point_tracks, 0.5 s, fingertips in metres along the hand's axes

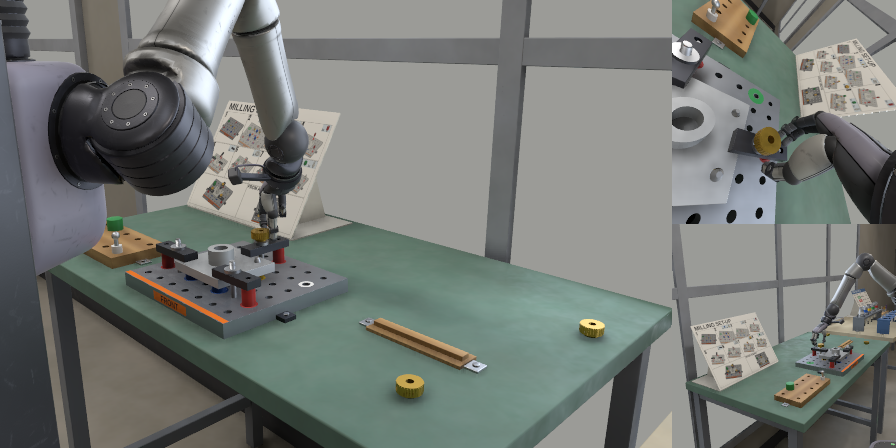R -117 13 1129, -1 96 28, -26 -27 93, 35, tips 13 16 105, 20 65 106, 5 63 106, -8 34 55. Base. Camera 421, 0 -96 -28
0: (268.5, 164.1, 1.096)
1: (272.5, 234.6, 1.104)
2: (267.5, 226.0, 1.155)
3 thumb: (0.013, 0.016, 0.105)
4 index: (0.020, 0.065, 0.106)
5 middle: (0.005, 0.063, 0.106)
6 ring: (-0.008, 0.034, 0.055)
base: (0.000, 0.000, 0.000)

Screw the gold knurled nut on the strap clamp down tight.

0: (257.7, 165.6, 1.077)
1: (262.1, 237.2, 1.086)
2: (257.7, 228.6, 1.135)
3 thumb: (0.014, 0.017, 0.104)
4 index: (0.020, 0.062, 0.106)
5 middle: (0.006, 0.062, 0.105)
